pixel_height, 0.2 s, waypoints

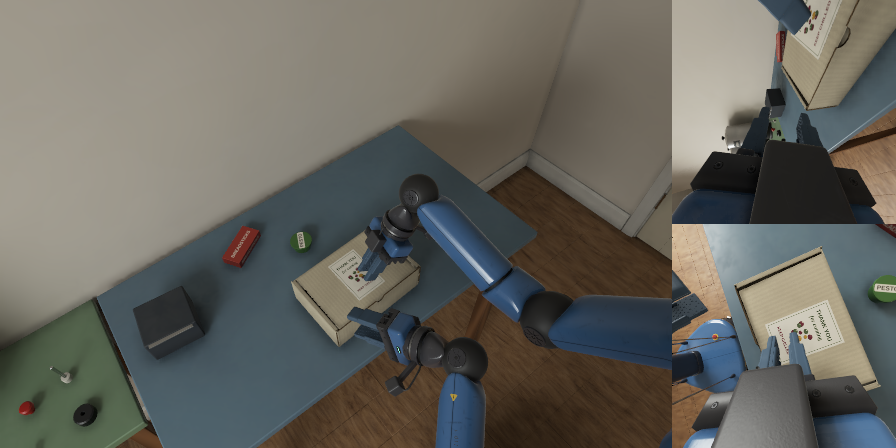R 1 875 540, -46 86 -23, -45 0 89, 17. L -21 853 407, -79 36 50, 23 93 -30, 41. Base. Camera 1000, -6 79 61, 100 8 0

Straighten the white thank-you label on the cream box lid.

R381251153499500500540 L358322148500500500539 B500500500
